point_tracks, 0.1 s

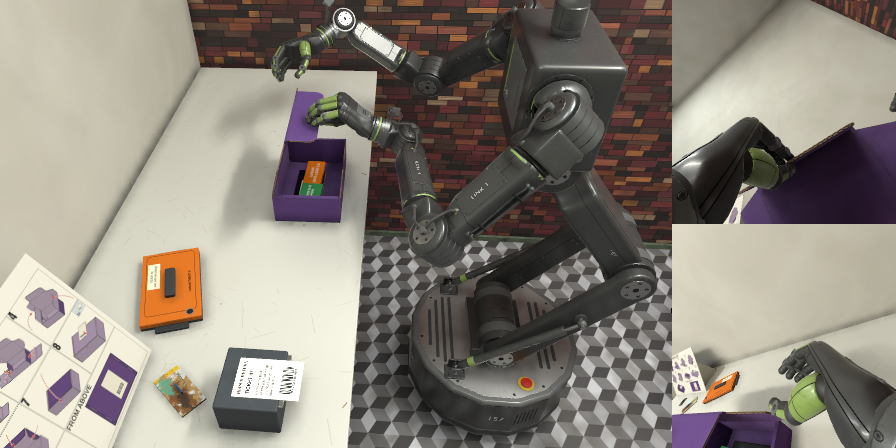R -127 -399 1454, -20 91 -37, -97 -14 19, 37, tips 15 20 124, 21 73 125, 4 73 125, -12 74 121, -27 75 109. L -53 -251 1278, -94 15 29, 31 71 63, 0, tips 15 -36 124, 21 -50 126, 3 -51 125, -12 -50 122, -26 -49 109. Base. Camera 1711, -2 -73 -68
0: (297.3, 36.4, 1.499)
1: (297.4, 72.8, 1.449)
2: (276.7, 70.9, 1.460)
3: (0.015, 0.020, 0.124)
4: (0.021, 0.073, 0.125)
5: (0.004, 0.073, 0.125)
6: (-0.012, 0.074, 0.121)
7: (-0.027, 0.075, 0.109)
10: (361.6, 103.6, 1.243)
11: (313.4, 118.4, 1.284)
12: (310.5, 111.2, 1.271)
13: (0.015, -0.036, 0.124)
14: (0.021, -0.050, 0.126)
15: (0.003, -0.051, 0.125)
16: (-0.012, -0.050, 0.122)
17: (-0.026, -0.049, 0.109)
base: (0.000, 0.000, 0.000)

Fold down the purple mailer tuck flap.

0: (297.2, 36.4, 1.499)
1: (297.4, 72.9, 1.449)
2: (276.4, 70.9, 1.459)
5: (0.004, 0.073, 0.126)
10: (359.3, 114.6, 1.264)
11: (312.2, 129.5, 1.306)
12: (309.0, 121.7, 1.292)
13: (0.016, -0.033, 0.124)
14: (0.022, -0.053, 0.127)
15: (0.005, -0.053, 0.125)
16: (-0.012, -0.054, 0.122)
17: (-0.026, -0.054, 0.109)
